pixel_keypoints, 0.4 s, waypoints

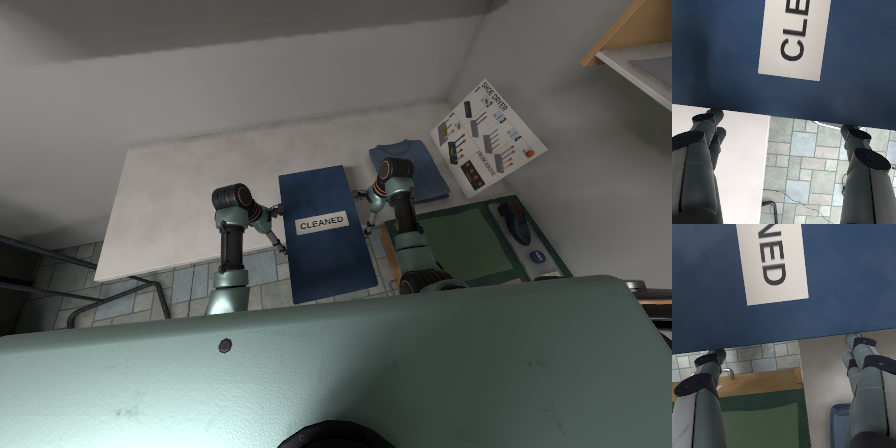R 92 -29 792, -29 48 83, -14 -87 46, 126, tips 0 -75 145, 12 74 146, -12 74 147. L -190 27 765, 29 38 88, 28 84 -46, 126, tips 0 74 146, 12 -74 146, -12 -74 147. Base. Head -6 63. Camera 835, 0 -45 -89

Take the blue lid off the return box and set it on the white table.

R540457500529514500521461499t500499500i500501500m500500500 L424489499449539500441484499t500499500i500500500 B505511523
